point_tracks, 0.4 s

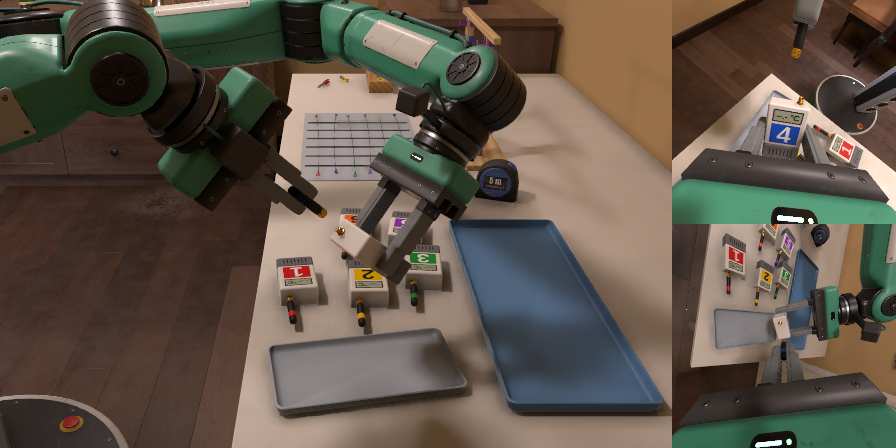R -37 -28 642, 62 47 64, 62 -78 -3, 8. L 39 28 731, -57 82 3, -54 -40 74, 49. Camera 506, 0 -89 -46
0: (202.1, 121.8, 0.565)
1: (287.0, 204.7, 0.642)
2: (305.4, 181.5, 0.641)
10: (435.2, 156.7, 0.728)
11: (353.3, 235.7, 0.757)
12: (390.8, 263.1, 0.705)

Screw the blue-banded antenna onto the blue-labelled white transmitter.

0: (201.3, 120.7, 0.566)
1: (289.0, 200.4, 0.642)
2: (302.1, 183.7, 0.642)
10: (440.2, 155.8, 0.698)
11: (352.9, 235.2, 0.724)
12: (383.1, 260.4, 0.678)
